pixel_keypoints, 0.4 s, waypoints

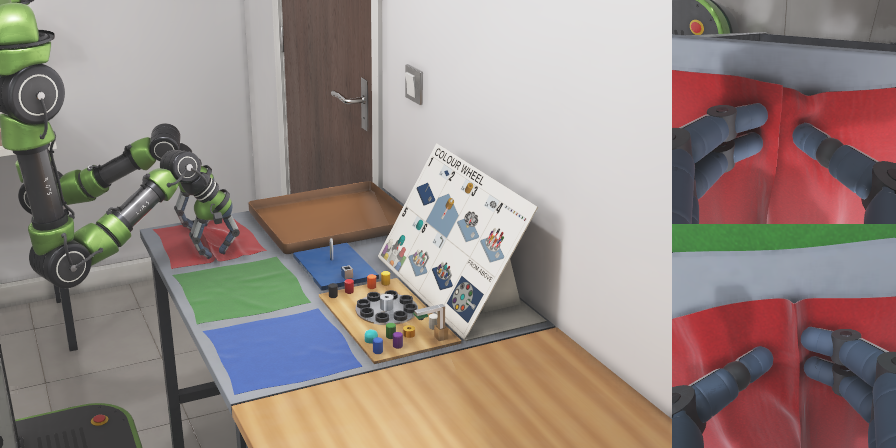R -289 63 2253, 0 92 40, -94 14 -32, 20, tips 0 -16 142, 12 20 144, -12 21 144. L -352 -4 2407, 0 92 39, 94 -14 32, 18, tips 0 15 141, 12 -20 144, -12 -22 145. Base. Camera 972, -2 -92 -40

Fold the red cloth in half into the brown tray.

R377470500394534502366541498t500483504i500512503m500511503 L360431500369495500358498501t500500502i500500501m500504500 B500500500
